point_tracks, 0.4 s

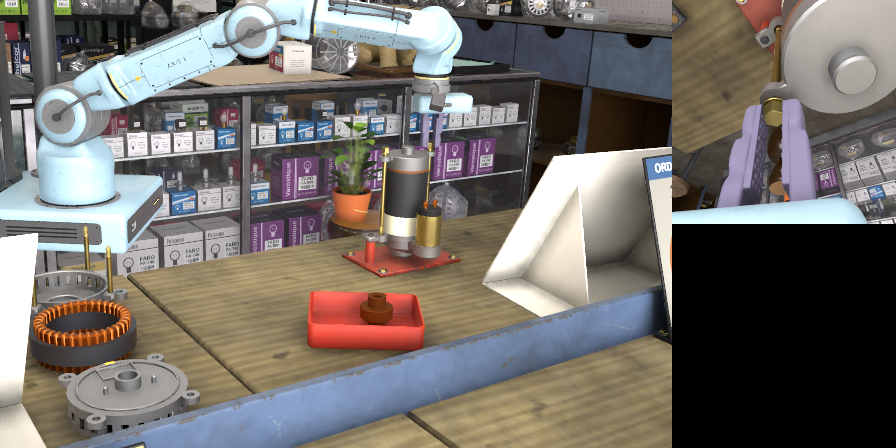R 171 -157 1555, -4 96 29, -97 4 -24, 12. Base. Camera 527, 3 -96 -29
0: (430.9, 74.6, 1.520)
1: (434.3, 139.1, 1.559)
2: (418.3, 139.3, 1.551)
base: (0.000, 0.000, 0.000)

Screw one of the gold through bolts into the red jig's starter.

0: (430.7, 75.5, 1.524)
1: (431.3, 140.6, 1.555)
2: (421.3, 139.3, 1.563)
